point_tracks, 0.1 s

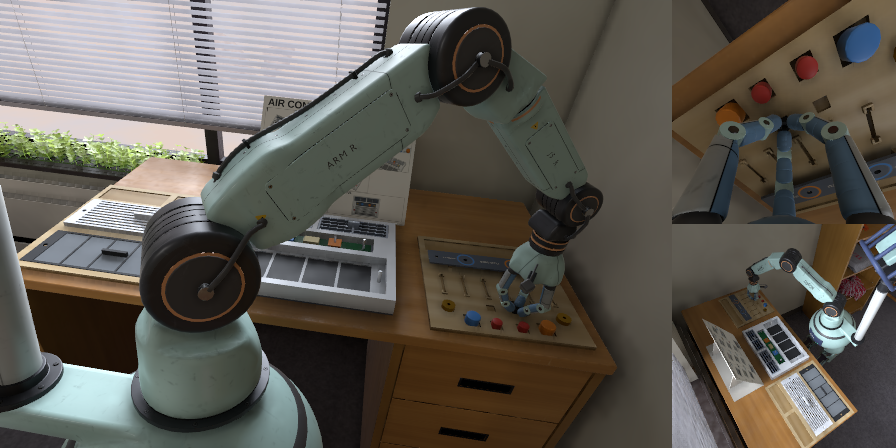R 367 166 788, -8 83 55, -41 -53 74, 10, tips 0 -12 146, 11 6 146, -11 7 146. Base. Camera 562, 7 -84 -54
0: (538.7, 258.5, 0.722)
1: (522.8, 310.2, 0.777)
2: (511.7, 300.2, 0.799)
3: (0.000, -0.012, 0.146)
4: (0.011, 0.006, 0.146)
5: (-0.011, 0.007, 0.146)
base: (0.000, 0.000, 0.000)

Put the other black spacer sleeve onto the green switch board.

0: (538.8, 258.5, 0.722)
1: (521.0, 308.5, 0.781)
2: (513.5, 301.8, 0.795)
3: (0.000, -0.007, 0.144)
4: (0.005, 0.002, 0.142)
5: (-0.005, 0.003, 0.143)
